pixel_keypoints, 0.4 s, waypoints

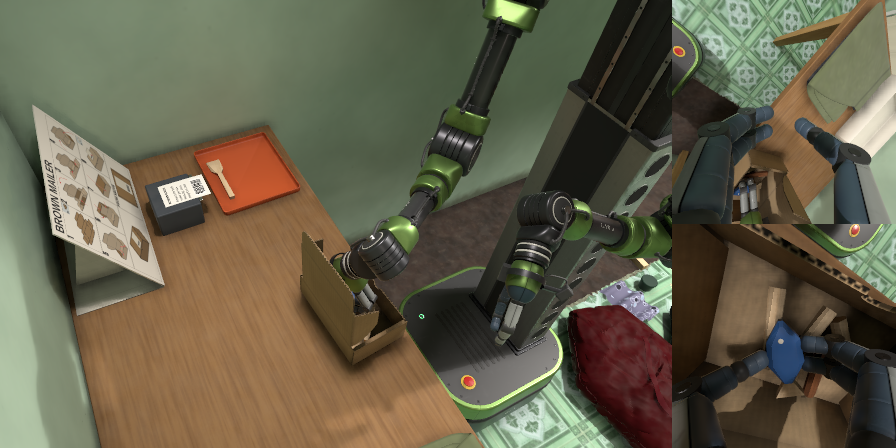R 20 179 1168, -4 65 76, 88 38 -28, 29, tips 0 -23 128, 12 23 131, -12 23 130. L 308 200 959, -21 88 43, -32 35 -88, 23, tips 0 21 146, 12 -20 147, -12 -20 147. Base. Camera 1019, 5 -65 -76

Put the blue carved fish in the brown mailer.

R511570500497608501518624499t500499500i500501500m500501500 L686578500663669497663648503t500500500i500499500m500499500 B500500500
